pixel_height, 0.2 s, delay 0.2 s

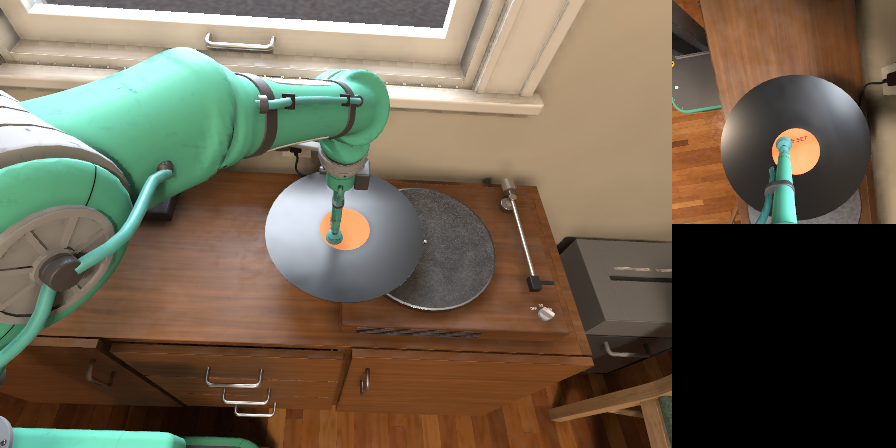R 30 639 397, -1 100 0, 2 0 100, 0. Camera 753, 4 83 56, 100 -5 0

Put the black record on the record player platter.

R388239114501500499500
